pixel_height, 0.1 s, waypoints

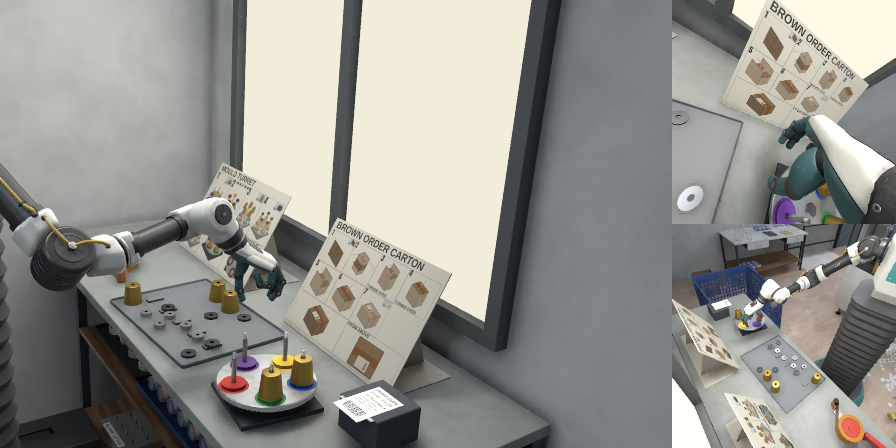R -133 663 1472, 0 100 0, 94 0 35, 51, tips 15 14 124, 24 80 125, 6 79 125, -10 40 66, -22 39 59. Base. Camera 827, 2 31 95, 100 -7 0

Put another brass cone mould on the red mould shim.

R249285161500491500499t500500500i500499500m500500500r500501500l500500500 B500500500
